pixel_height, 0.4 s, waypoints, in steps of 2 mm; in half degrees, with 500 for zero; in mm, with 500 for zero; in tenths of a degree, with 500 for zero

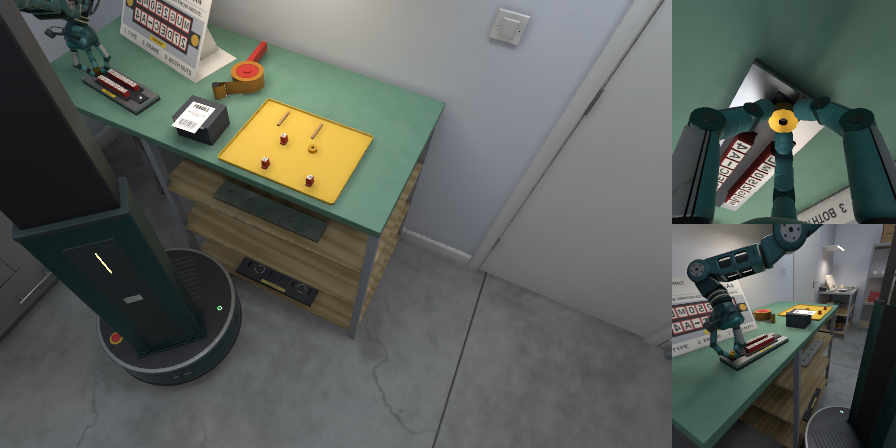R -749 896 1207, 0 100 0, 51 0 86, 23, tips 0 -20 152, 16 9 151, -18 10 152. Base. Camera 1836, 4 82 56, 100 -5 0

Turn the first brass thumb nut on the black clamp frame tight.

R096068470500534500485t500515493i484490491m517490490 B499500500
